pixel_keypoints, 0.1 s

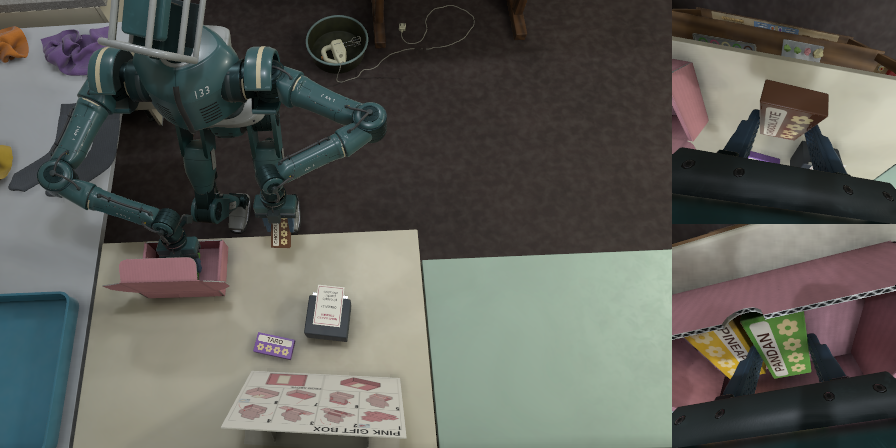R -447 134 1563, 7 67 74, 100 -5 -5, 55. L -160 9 1480, 5 59 81, 100 2 -7, 55. Base. Camera 1512, -5 -37 -93

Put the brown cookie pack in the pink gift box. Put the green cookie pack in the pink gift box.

R339528504339567503361565503 L438464500455504500432503500 B500500500
